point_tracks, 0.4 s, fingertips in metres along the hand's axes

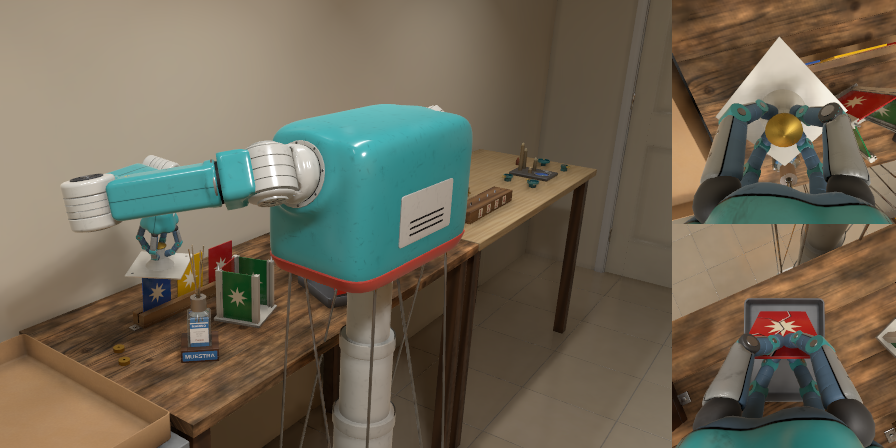R 7 78 1913, 25 95 -18, -91 30 27, 2, tips 0 -8 122, 8 0 123, 0 7 123, -7 0 122. L -412 63 1645, -15 81 57, 9 -57 82, 23, tips 0 18 121, 18 0 121, 0 -19 121, -18 0 120. Base. Camera 829, 3 -94 -33
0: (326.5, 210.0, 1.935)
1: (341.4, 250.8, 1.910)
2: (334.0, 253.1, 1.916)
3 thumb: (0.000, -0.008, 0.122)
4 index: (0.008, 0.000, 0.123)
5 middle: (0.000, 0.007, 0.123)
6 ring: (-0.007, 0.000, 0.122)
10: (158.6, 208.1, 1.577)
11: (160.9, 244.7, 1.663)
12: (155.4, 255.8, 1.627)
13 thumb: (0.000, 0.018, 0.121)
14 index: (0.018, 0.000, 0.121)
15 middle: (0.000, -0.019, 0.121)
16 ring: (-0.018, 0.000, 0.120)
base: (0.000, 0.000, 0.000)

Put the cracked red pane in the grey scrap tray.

0: (325.3, 219.5, 1.950)
1: (340.2, 259.8, 1.922)
2: (333.5, 261.9, 1.928)
3 thumb: (0.000, -0.007, 0.122)
4 index: (0.007, 0.000, 0.123)
5 middle: (0.000, 0.006, 0.123)
6 ring: (-0.006, 0.000, 0.122)
10: (158.7, 207.9, 1.576)
11: (160.0, 246.3, 1.657)
12: (156.4, 253.7, 1.633)
13 thumb: (0.000, 0.009, 0.118)
14 index: (0.001, -0.004, 0.112)
15 middle: (-0.001, 0.001, 0.109)
16 ring: (0.000, -0.004, 0.110)
